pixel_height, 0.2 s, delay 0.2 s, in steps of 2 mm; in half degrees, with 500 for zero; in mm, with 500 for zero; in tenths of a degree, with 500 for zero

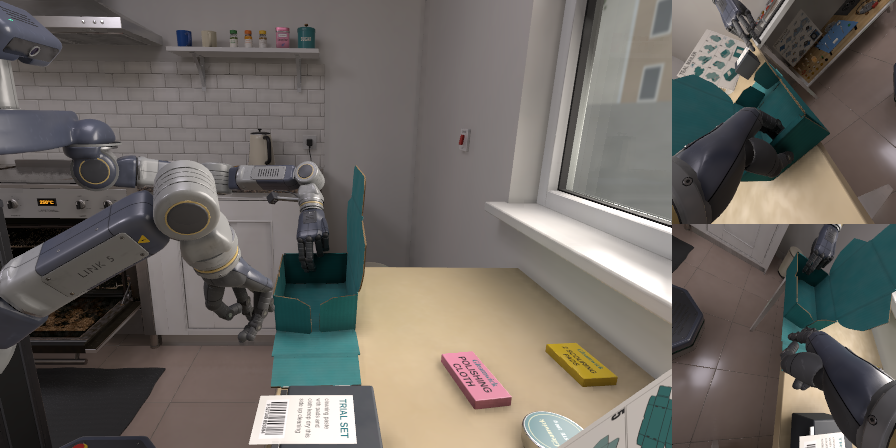R -149 310 512, -5 99 -13, 32 13 94, 38, tips 27 83 87, 25 124 115, 4 150 105, -10 40 108, -21 42 107. L -58 362 934, 14 99 -4, 4 3 100, 3, tips 15 -38 123, 25 -57 124, 8 -55 124, -10 -43 56, -22 -42 50. Base. Camera 1231, 0 26 97, 100 -1 0

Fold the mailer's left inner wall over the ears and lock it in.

R229337460500500500504t499500500i500508494m500503497r502485482l502496497 L310265434500506500497t502463479i497513495m497517491r500500501l500500500 B500500500
